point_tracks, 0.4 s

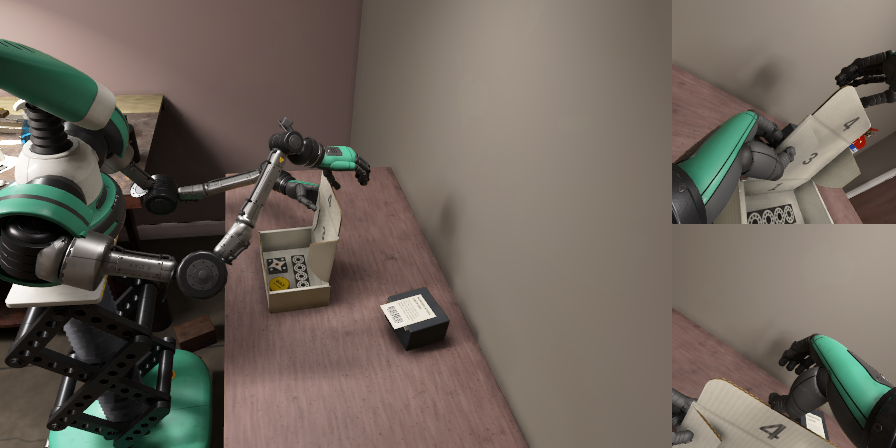R 29 -110 1174, 24 60 76, 91 -41 3, 43, tips 15 18 124, 21 76 126, 4 76 125, -13 77 121, -27 78 109. L -59 -37 1303, 20 71 -68, -98 11 -18, 0, tips 24 -48 119, 19 -61 125, 5 -60 124, -12 -57 122, -28 -60 109. Base. Camera 1805, 6 -78 -63
0: (335.2, 144.1, 1.082)
1: (335.2, 184.2, 1.173)
2: (358.2, 174.0, 1.175)
3: (0.015, 0.018, 0.124)
4: (0.021, 0.076, 0.126)
5: (0.004, 0.076, 0.125)
6: (-0.013, 0.077, 0.121)
7: (-0.027, 0.078, 0.109)
10: (306.8, 181.6, 1.384)
11: (310.2, 210.0, 1.301)
12: (317.3, 209.3, 1.305)
13: (0.024, -0.048, 0.119)
14: (0.019, -0.061, 0.125)
15: (0.005, -0.060, 0.124)
16: (-0.012, -0.057, 0.122)
17: (-0.028, -0.060, 0.109)
base: (0.000, 0.000, 0.000)

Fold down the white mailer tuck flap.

0: (336.2, 146.3, 1.086)
1: (335.4, 186.4, 1.177)
2: (359.6, 175.7, 1.179)
3: (0.017, 0.014, 0.124)
7: (-0.027, 0.077, 0.109)
10: (305.0, 185.9, 1.389)
11: (307.7, 214.8, 1.307)
12: (314.8, 214.3, 1.311)
13: (0.020, -0.071, 0.105)
14: (0.020, -0.040, 0.116)
15: (0.005, -0.051, 0.121)
16: (-0.012, -0.053, 0.120)
17: (-0.027, -0.060, 0.109)
